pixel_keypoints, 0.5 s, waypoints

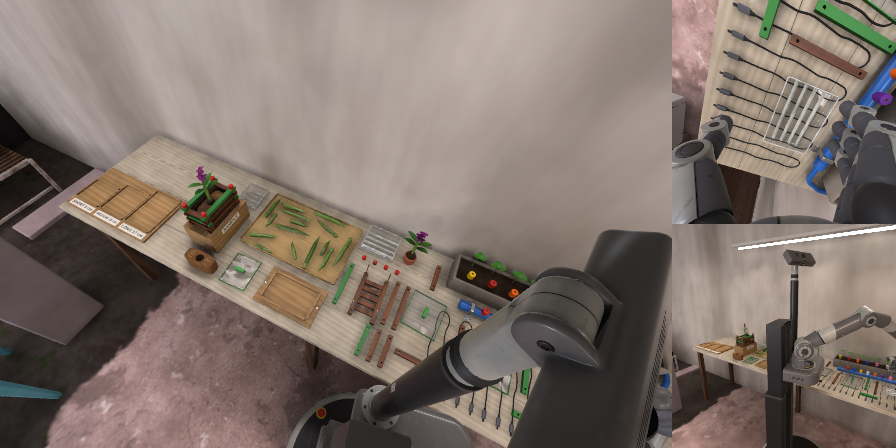R 828 552 877, -6 58 81, 9 -81 58, 138, tips 0 -83 176, 30 82 179, 0 79 179, -30 78 179. Base. Camera 1139, 6 -58 -81

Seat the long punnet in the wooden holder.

R809759597778810591773726582t500497500i500502500m500506499r500506499 B500500500
